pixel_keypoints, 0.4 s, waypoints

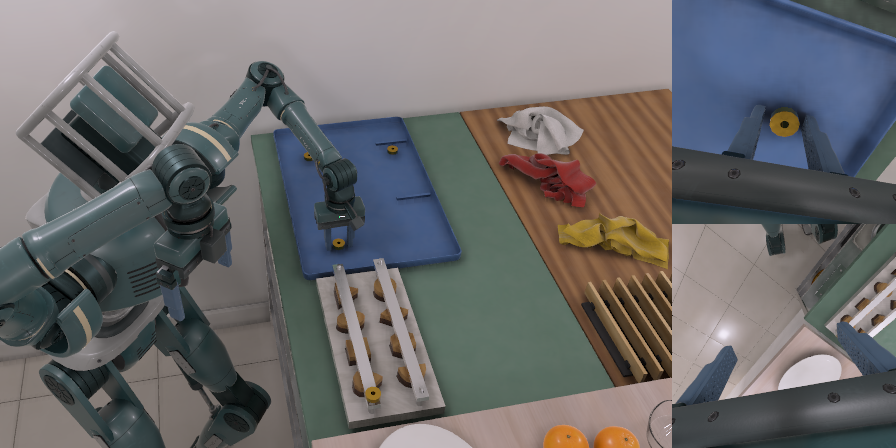R -199 89 1075, 0 73 68, 47 -60 65, 110. L 7 45 1747, -1 73 68, -97 15 -18, 42. Base. Camera 1239, 0 -73 -68

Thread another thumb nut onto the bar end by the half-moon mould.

R355499500 L503471500495528501509525499 B500500500
